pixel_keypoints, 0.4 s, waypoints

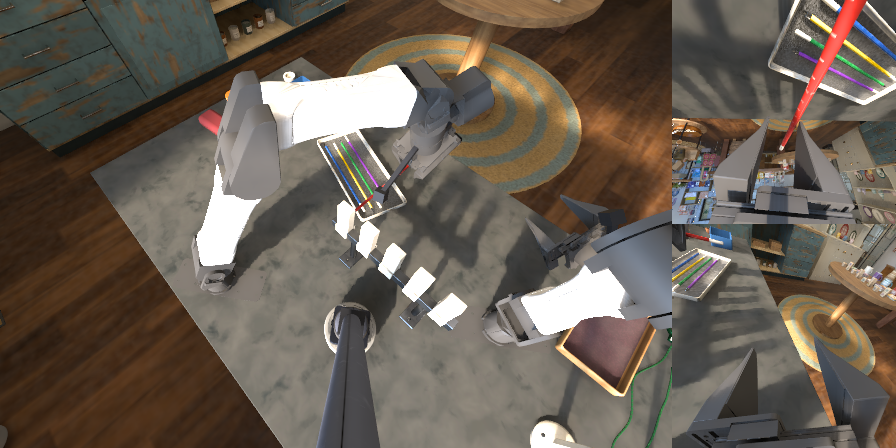R 430 -26 590, -27 -62 74, 77 -60 -22, 75. L 161 -120 634, 26 5 96, -66 -72 22, 37. Camera 627, 0 -48 -88

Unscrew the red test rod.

R765540500 L539369578562411529581415480
